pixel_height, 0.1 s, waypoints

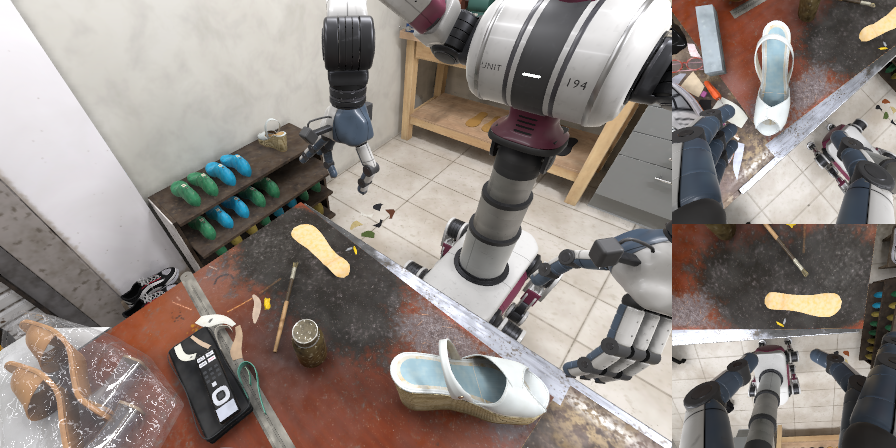R -12 389 511, -7 100 -7, -71 0 71, 60, tips 0 -39 145, 23 103 129, 0 38 146, -23 102 129. L 256 403 206, -46 89 0, 0 0 100, 109, tips 0 65 145, 23 -63 147, 0 -62 147, -23 -63 147. Camera 594, -6 71 70, 100 9 0

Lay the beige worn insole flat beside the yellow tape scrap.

R346178204500500500499t500500500i500500500m500500500r500499501 L569312199500500499501t500501500i500500500m500499500r500500500
